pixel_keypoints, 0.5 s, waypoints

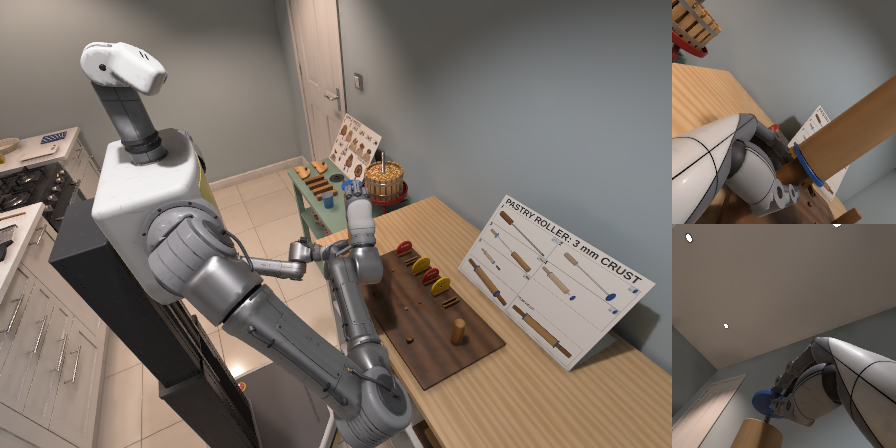R 47 -96 928, -1 -62 78, -9 -78 -62, 1, tips 17 41 134, 26 57 136, 6 59 135, -11 47 60. L 77 122 1152, 67 41 -62, -73 50 -46, 24, tips 15 -28 134, 26 -68 135, 7 -69 135, -10 -68 132. Base. Camera 1752, -10 -77 -63

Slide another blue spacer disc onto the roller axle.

R519489503516453500516448506t499520493i497489496m500492496r500499500 L498529501518555504524547498t496467488i497518493m500511495r499505498 B500500500
